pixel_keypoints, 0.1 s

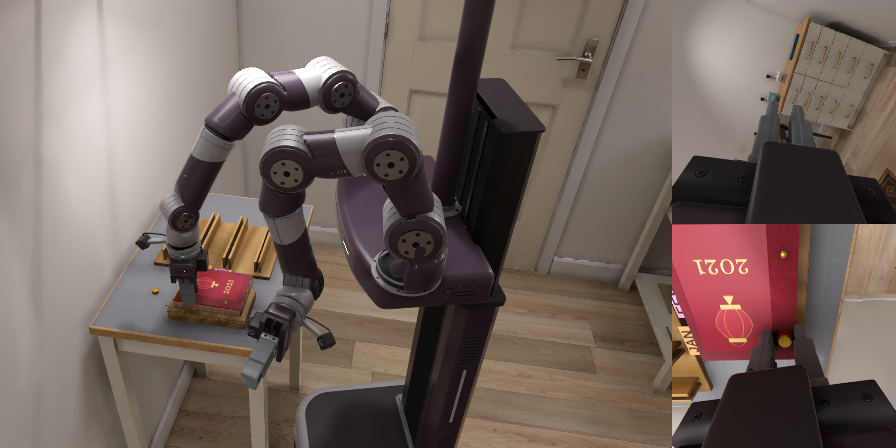R -321 152 1339, -5 79 61, 3 61 -79, 24. L -138 248 993, -34 61 -71, -15 71 69, 14. Base. Camera 1018, 5 -79 -61

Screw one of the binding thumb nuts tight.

R349540500354597492355606507 L445645500414734500416717500 B500500500
